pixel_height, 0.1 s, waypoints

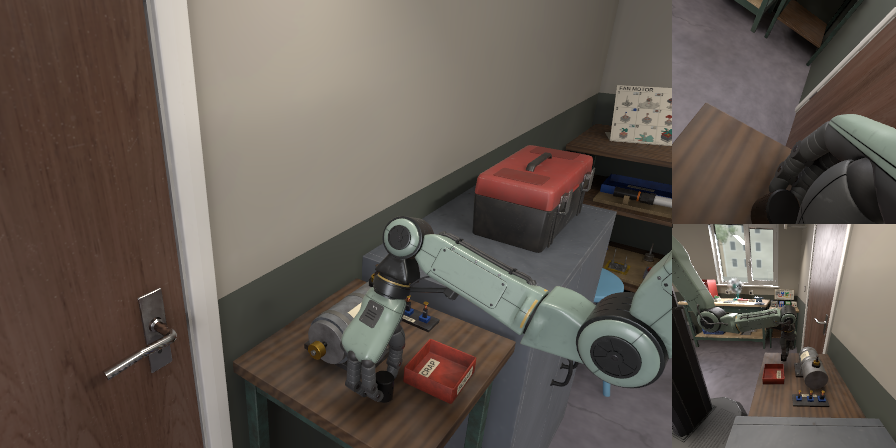R 88 626 707, 17 97 15, -72 23 -66, 28, tips 19 33 148, 31 81 150, 8 79 149, -14 52 67. Camera 673, 0 41 91, 100 -1 0

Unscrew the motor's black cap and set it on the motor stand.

R382385034501500500485t502516496i498488497m500492496r500499501
